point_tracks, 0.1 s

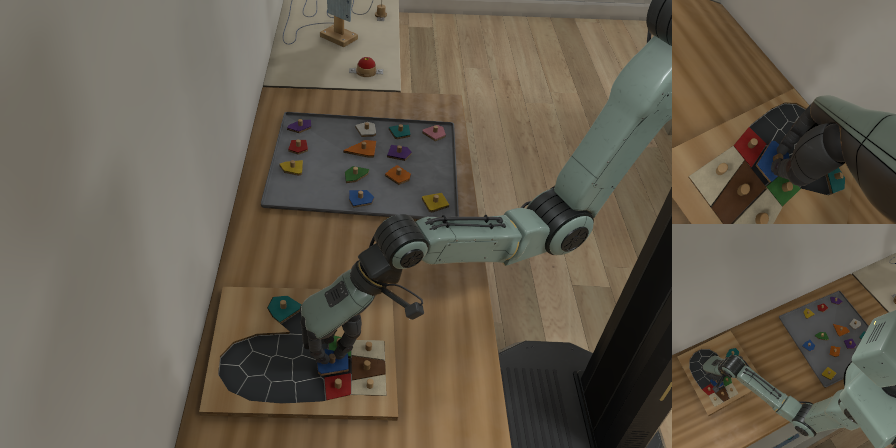R -9 231 1196, -1 72 70, -95 20 -23, 1, tips 19 41 149, 22 68 150, 8 53 86, -13 49 76. Base. Camera 1046, 1 -72 -70
0: (330.4, 310.5, 1.113)
1: (335.5, 351.4, 1.198)
2: (324.2, 354.3, 1.194)
3: (0.019, 0.041, 0.149)
4: (0.022, 0.068, 0.150)
5: (0.008, 0.053, 0.086)
6: (-0.013, 0.049, 0.076)
base: (0.000, 0.000, 0.000)

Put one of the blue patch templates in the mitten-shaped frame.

0: (330.0, 313.5, 1.116)
1: (335.3, 353.9, 1.202)
2: (324.4, 356.7, 1.197)
3: (0.019, 0.042, 0.148)
4: (0.022, 0.065, 0.150)
5: (0.008, 0.053, 0.085)
